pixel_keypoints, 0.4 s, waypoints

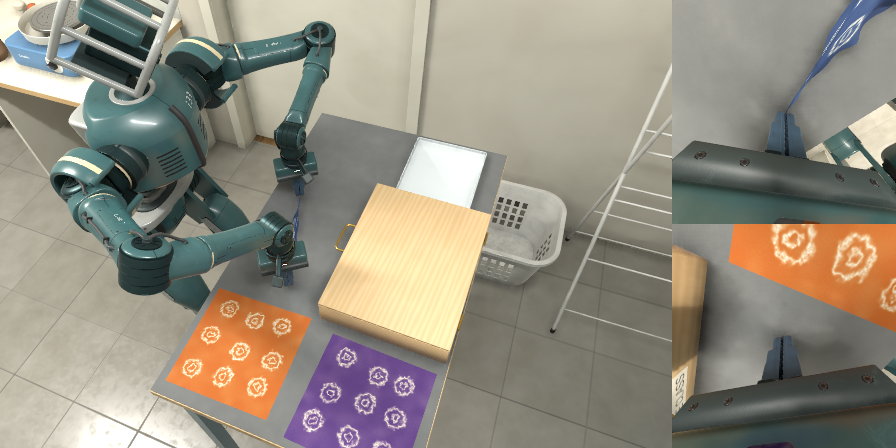R -118 138 1249, 5 61 79, -97 21 -10, 2. L -103 -94 1428, 4 60 80, -97 21 -10, 2. Base. Camera 1091, -5 -61 -79

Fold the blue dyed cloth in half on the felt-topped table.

R444546495457584496445588495 L459400504461446504465444504 B500500500
